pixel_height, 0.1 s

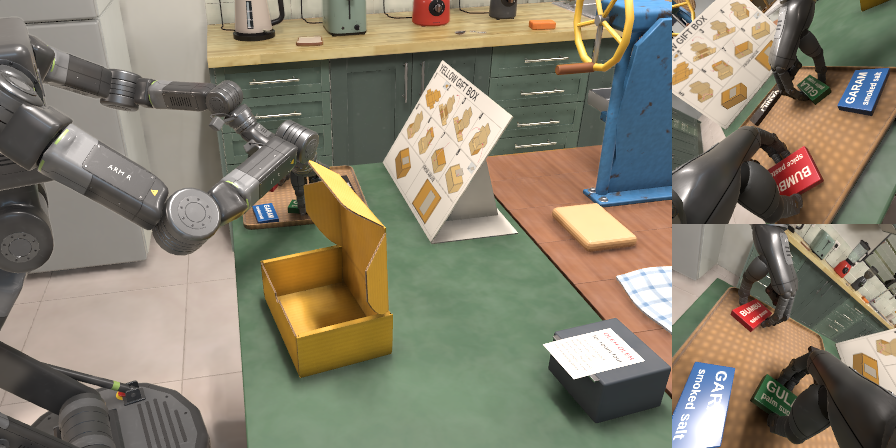R -90 667 1290, 0 100 0, 17 0 99, 36, tips 15 19 125, 23 71 126, 6 70 125, -9 41 57, -21 41 52. L -184 669 1433, 0 100 0, -97 0 24, 47, tips 15 -14 124, 24 -76 126, 6 -76 125, -10 -41 57, -22 -41 52. Base. Camera 688, -1 49 87, 100 3 0

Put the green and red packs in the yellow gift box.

R304199028500501500485t501511498i499494499m500494498r499501499l500500500 L269174028500501500485t501488499i499506499m500506499r500499500l500499499 B500500500
